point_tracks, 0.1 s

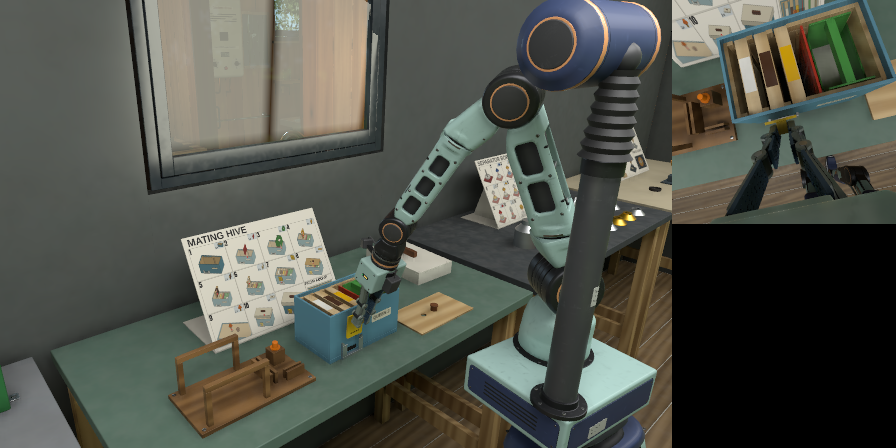R 62 224 1256, -24 79 57, 75 -22 62, 15. Base. Camera 760, 1 -94 -34
0: (375.2, 280.0, 1.188)
1: (355.5, 318.5, 1.245)
2: (366.1, 313.8, 1.267)
base: (0.000, 0.000, 0.000)

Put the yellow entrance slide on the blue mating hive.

0: (373.9, 280.9, 1.190)
1: (355.5, 318.8, 1.250)
2: (363.8, 315.0, 1.267)
